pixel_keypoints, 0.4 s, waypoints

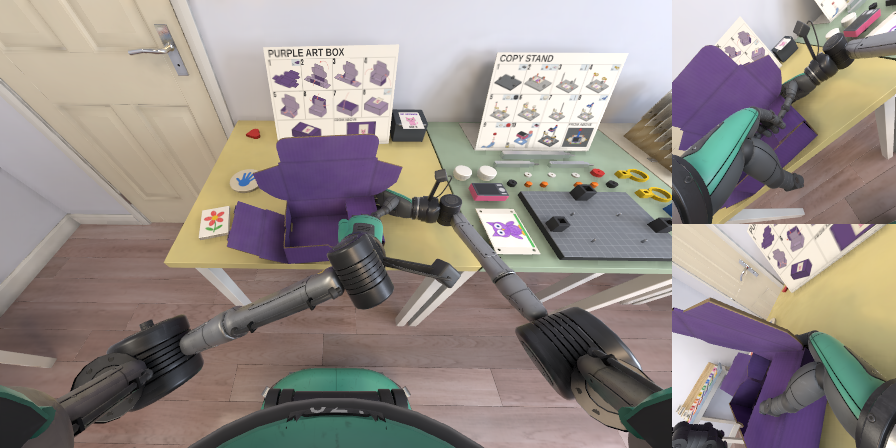R 59 -40 599, -92 35 -16, -36 -62 70, 89, tips 20 -6 124, 21 97 125, 5 99 125, -14 118 118, -35 118 91. L 61 59 469, 2 50 87, -15 86 -49, 80, tips 15 1 124, 21 -94 125, 4 -95 125, -12 -95 122, -27 -94 107. Base. Head 0 45. Camera 1279, 0 -61 -80

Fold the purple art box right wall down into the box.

R561454505530495511514461500t492500499i500500500m499498500r500499500l500500500 L557500559546574553548505547t500500500i500500500m500500500r500500500l500498500 B500500500 E502500
